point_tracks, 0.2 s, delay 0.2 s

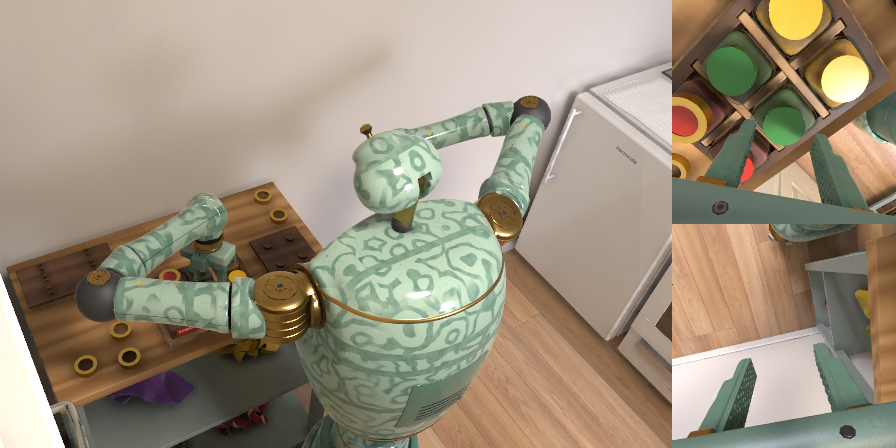R 134 -34 1805, -11 70 71, -85 30 -43, 53. L -284 125 1619, -10 70 71, 92 34 -21, 50. Base. Camera 2238, 10 -70 -71
0: (396.7, 173.9, 1.720)
1: (400.2, 205.4, 1.820)
2: (376.4, 213.9, 1.789)
10: (206.7, 242.3, 1.534)
11: (222.2, 284.0, 1.612)
12: (194.7, 273.0, 1.626)
base: (0.000, 0.000, 0.000)

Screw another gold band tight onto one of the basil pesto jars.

0: (396.6, 173.9, 1.720)
1: (400.2, 205.4, 1.820)
2: (376.4, 213.9, 1.789)
10: (206.3, 237.4, 1.522)
11: (222.2, 279.4, 1.601)
12: (194.4, 268.4, 1.615)
